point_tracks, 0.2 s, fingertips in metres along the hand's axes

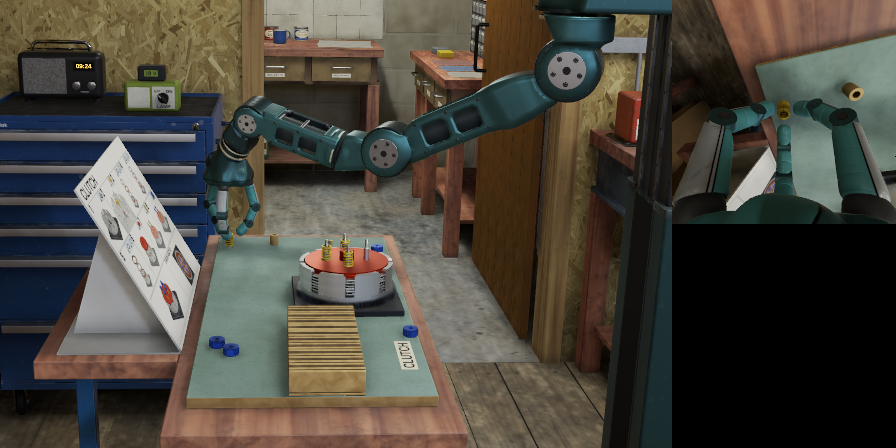R -209 10 1945, -2 96 27, 78 18 -60, 27, tips 0 -22 152, 19 11 152, -19 11 152. Base. Camera 597, 2 -96 -27
0: (227.5, 168.6, 1.912)
1: (219.7, 226.0, 1.959)
2: (237.0, 230.5, 1.930)
3 thumb: (0.000, -0.022, 0.152)
4 index: (0.019, 0.011, 0.152)
5 middle: (-0.019, 0.011, 0.152)
base: (0.000, 0.000, 0.000)

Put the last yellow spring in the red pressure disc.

0: (227.6, 173.2, 1.914)
1: (221.3, 230.8, 1.959)
2: (235.5, 234.6, 1.935)
3 thumb: (0.000, -0.017, 0.152)
4 index: (0.016, 0.009, 0.152)
5 middle: (-0.016, 0.009, 0.152)
